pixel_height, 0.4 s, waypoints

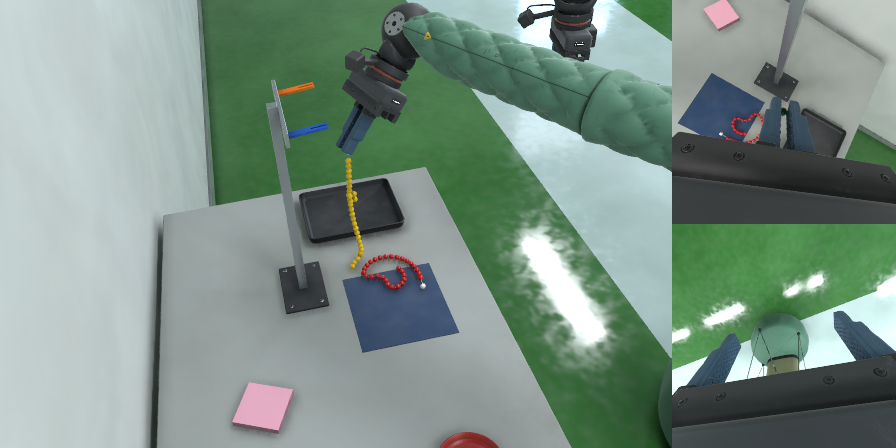R 395 662 1189, 0 100 0, 0 0 100, 110. L -37 609 943, -54 79 -30, -48 0 88, 9. Camera 879, -6 64 77, 100 9 0

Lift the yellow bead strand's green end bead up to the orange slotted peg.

R562082217500500500500 L343091368498516504497
